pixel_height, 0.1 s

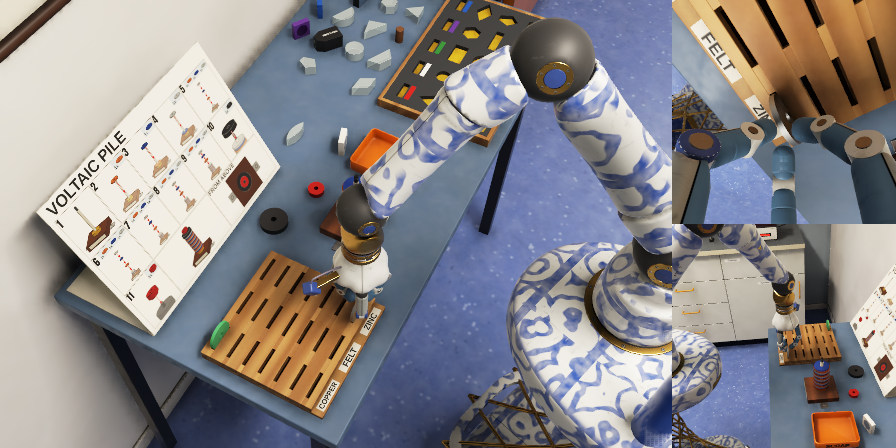R 35 1114 629, 1 100 0, -3 0 100, 15, tips 0 -15 146, 13 8 147, -14 8 146. Base. Camera 1171, 0 82 57, 100 0 0

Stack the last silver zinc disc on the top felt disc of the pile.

R359299053500500500497t500502500i497498500m502499500 B500500500
